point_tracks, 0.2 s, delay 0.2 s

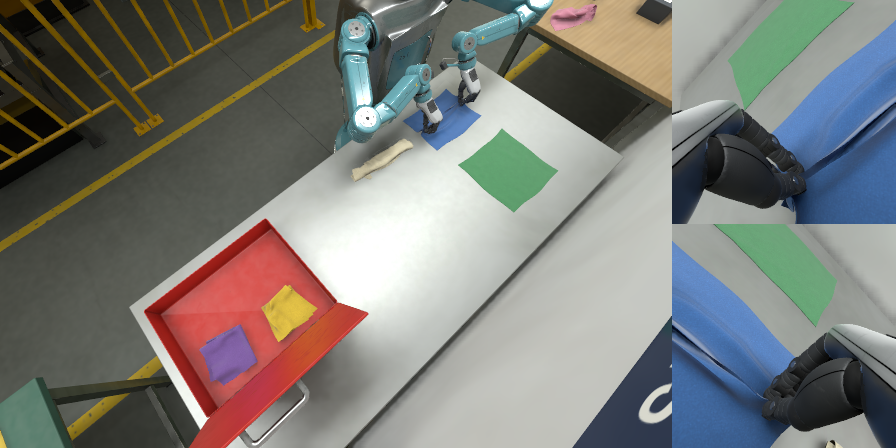R 359 -377 1235, 0 34 94, 64 72 -26, 0, tips 16 39 125, 22 51 126, 7 50 125. L 515 -499 1279, -1 34 94, -64 -72 26, 0, tips 17 -40 125, 22 -53 126, 3 -46 124. Base. Camera 1039, -4 -39 -92
0: (435.5, 106.2, 1.122)
1: (424.4, 125.6, 1.238)
2: (428.1, 128.9, 1.233)
3: (0.016, 0.039, 0.125)
4: (0.022, 0.051, 0.126)
5: (0.007, 0.050, 0.125)
10: (473.7, 77.5, 1.167)
11: (459.5, 98.9, 1.282)
12: (463.2, 101.9, 1.277)
13: (0.017, -0.040, 0.125)
14: (0.022, -0.053, 0.126)
15: (0.003, -0.046, 0.124)
base: (0.000, 0.000, 0.000)

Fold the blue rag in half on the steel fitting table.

0: (441.4, 102.7, 1.089)
1: (426.5, 119.9, 1.207)
2: (430.0, 123.6, 1.204)
3: (0.019, 0.072, 0.109)
4: (0.019, 0.030, 0.116)
5: (0.005, 0.040, 0.119)
10: (480.6, 73.2, 1.133)
11: (462.5, 92.6, 1.251)
12: (465.9, 96.1, 1.248)
13: (0.019, -0.070, 0.110)
14: (0.019, -0.028, 0.115)
15: (0.005, -0.039, 0.120)
